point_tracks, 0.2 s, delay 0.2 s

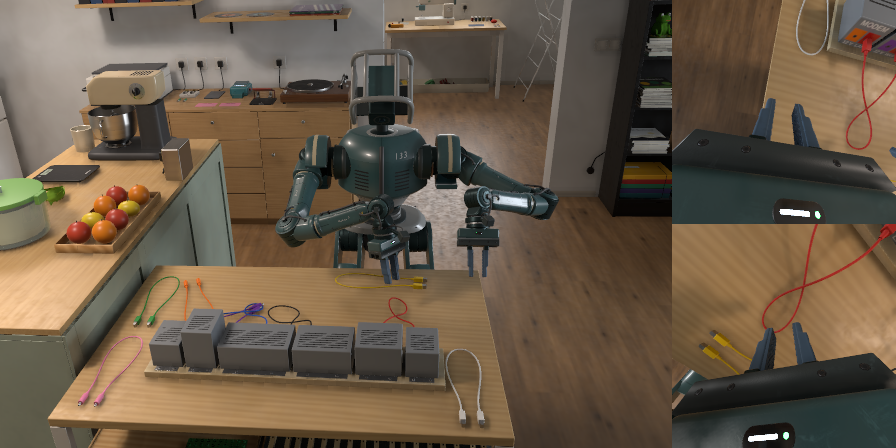R 158 152 1766, 16 96 21, -68 27 -68, 25. L 390 134 1707, -3 99 -13, -99 -2 12, 25. Base. Camera 1020, -4 -90 -44
0: (384.6, 236.1, 1.740)
1: (395.5, 274.0, 1.781)
2: (385.7, 279.1, 1.751)
10: (476.9, 228.4, 1.723)
11: (468.5, 271.5, 1.709)
12: (485.1, 271.9, 1.704)
base: (0.000, 0.000, 0.000)

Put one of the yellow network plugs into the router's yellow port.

0: (406.3, 230.2, 1.800)
1: (417.1, 262.6, 1.862)
2: (414.0, 269.9, 1.824)
10: (478.7, 227.8, 1.724)
11: (470.5, 270.8, 1.711)
12: (487.0, 271.2, 1.706)
